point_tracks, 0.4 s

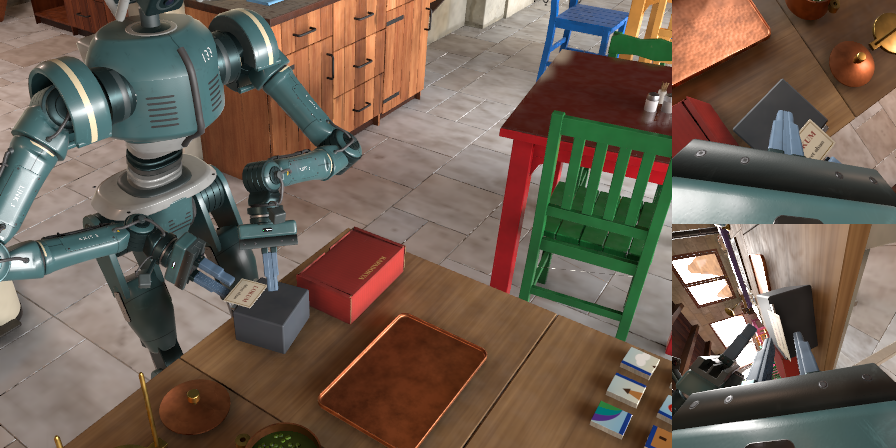R -223 123 1358, 86 51 -7, -35 69 63, 28. L -123 117 1308, 9 100 2, -99 9 -12, 0. Base. Camera 942, 0 -83 -56
0: (173.8, 253.8, 1.367)
1: (227.1, 276.8, 1.343)
2: (221.2, 291.8, 1.373)
10: (265.6, 221.6, 1.306)
11: (266.2, 284.0, 1.307)
12: (276.5, 282.9, 1.309)
base: (0.000, 0.000, 0.000)

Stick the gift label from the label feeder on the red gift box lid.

0: (173.9, 253.8, 1.367)
1: (227.2, 276.8, 1.343)
2: (221.2, 291.8, 1.373)
10: (266.2, 233.1, 1.321)
11: (266.3, 294.8, 1.321)
12: (276.6, 293.8, 1.323)
